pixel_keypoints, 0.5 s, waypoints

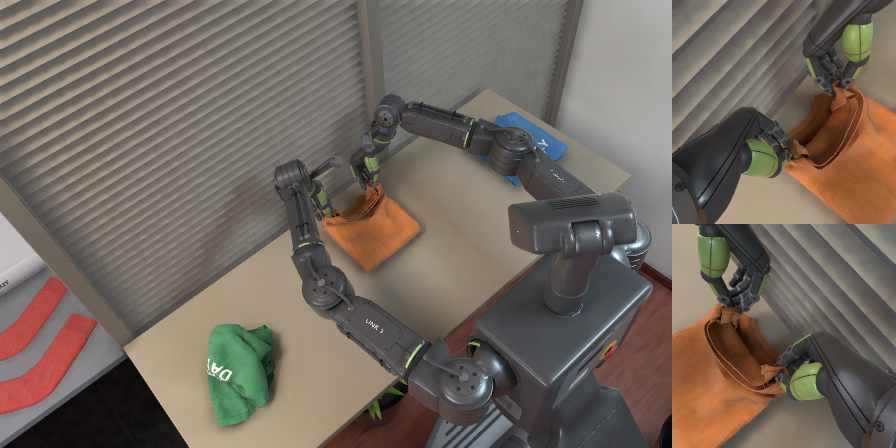R 94 -99 1606, 30 83 47, -82 -3 58, 0, tips 17 47 122, 24 58 126, 4 57 124, -12 52 122, -28 54 109. L -18 -25 1561, 43 72 54, 17 52 -84, 0, tips 16 -47 121, 22 -59 126, 4 -55 124, -12 -53 120, -27 -55 109. Base. Camera 1290, -12 -60 -79

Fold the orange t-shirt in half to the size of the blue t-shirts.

R522384507t502521489i496482493m500494497r500500500l500501500 L470435507493492505490484509t502481490i499516493m501505498r500500500l500499500 B500500500
